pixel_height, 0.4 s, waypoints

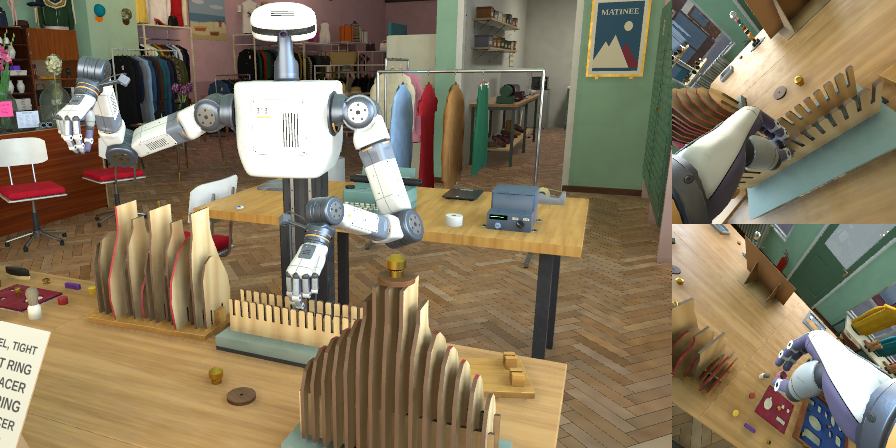R -667 198 1566, 0 100 0, -24 0 -97, 17, tips 15 31 125, 24 63 126, 6 63 125, -10 40 66, -22 39 60. L -89 529 1289, 0 100 0, 42 0 91, 2, tips 15 -41 125, 21 -58 126, 3 -58 124, -10 -40 66, -21 -39 59. Base. Camera 637, 0 26 97, 100 1 0

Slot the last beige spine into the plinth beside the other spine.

R082146440500500500501t500500500i499501501m500500500r500500500l501499500 L300304102500500501498t500492498i501503499m500503499r500500501l500500500 B500500500
